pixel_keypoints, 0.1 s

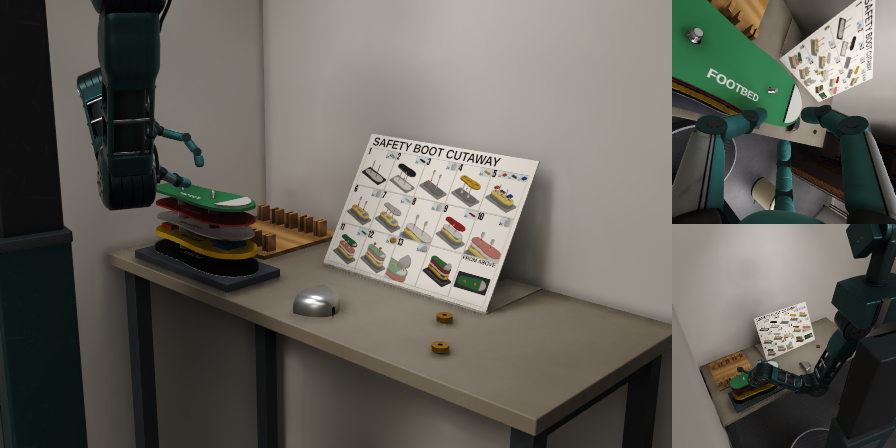R -296 -98 1780, 79 57 22, 48 -36 -80, 46, tips 0 -31 152, 28 16 153, -27 16 153. Base. Camera 662, 0 -96 -27

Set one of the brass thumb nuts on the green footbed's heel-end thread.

R331365491374433484381419483t500500500i500500500m500500500 B500500500
